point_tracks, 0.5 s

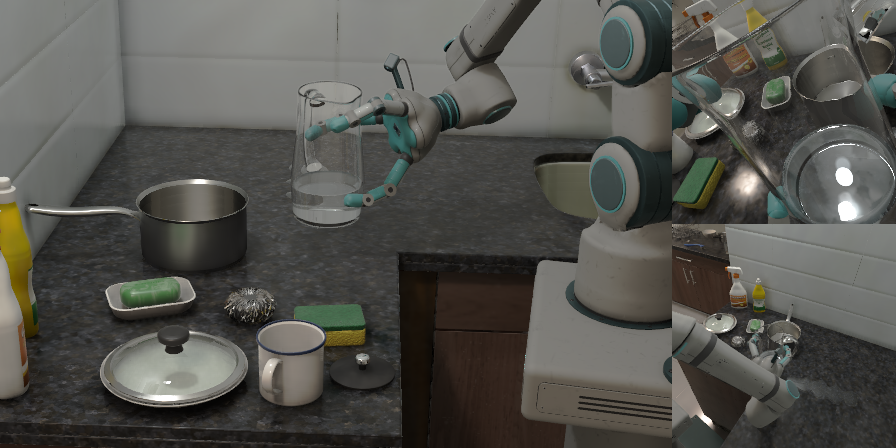R 0 -115 1759, -88 34 -32, -12 51 85, 134, tips 0 -69 180, 69 43 179, -72 35 179. Camera 763, 2 -92 -39
0: (401.1, 125.7, 1.797)
1: (340.9, 120.7, 1.693)
2: (329.5, 176.2, 1.824)
3: (0.000, -0.069, 0.180)
4: (0.069, 0.043, 0.179)
5: (-0.072, 0.035, 0.179)

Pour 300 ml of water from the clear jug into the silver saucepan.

0: (357.2, 119.8, 1.810)
1: (282.7, 118.0, 1.735)
2: (286.7, 152.7, 1.867)
3: (0.000, -0.066, 0.180)
4: (0.048, 0.028, 0.179)
5: (-0.047, 0.027, 0.179)
